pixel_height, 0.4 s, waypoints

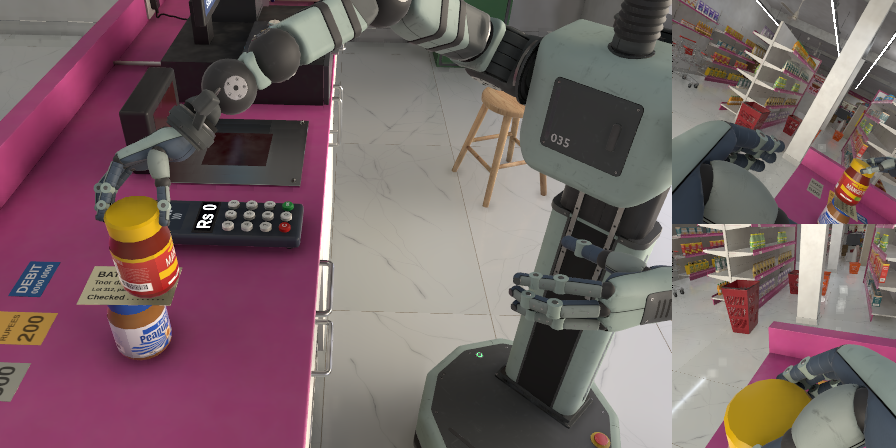R -243 445 581, -7 67 -74, -100 -1 9, 63, tips 12 1 106, 18 77 107, 3 76 105, -10 75 102. L 210 385 429, -72 17 67, 69 9 72, 81, tips 13 10 103, 18 -89 104, 3 -89 105, -11 -90 102. Camera 707, 1 62 79, 100 -1 0

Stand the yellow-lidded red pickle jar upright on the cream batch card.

R109211247499501500485t500523500i499492501m501484498r500499500 L549262323500500500500
